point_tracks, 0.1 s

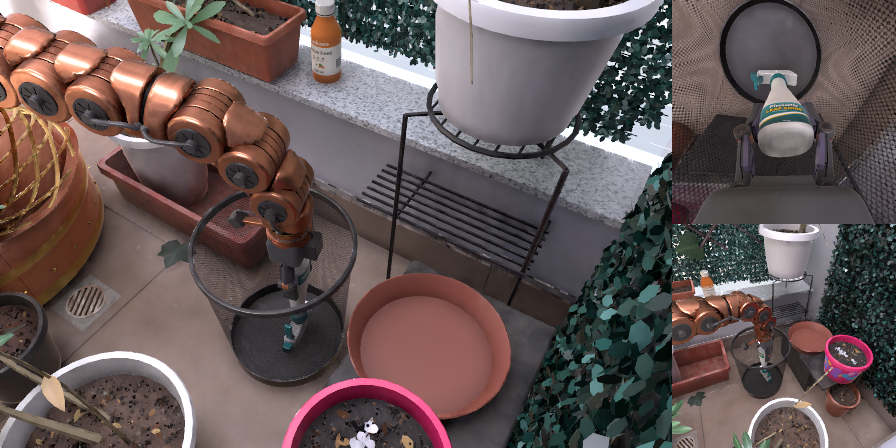R -65 92 903, 4 63 78, 35 -74 58, 50. Camera 919, -1 -66 -75
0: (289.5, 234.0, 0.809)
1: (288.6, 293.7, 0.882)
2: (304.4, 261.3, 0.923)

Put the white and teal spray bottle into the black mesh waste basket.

0: (289.7, 241.9, 0.825)
1: (289.8, 297.9, 0.900)
2: (303.4, 269.8, 0.936)
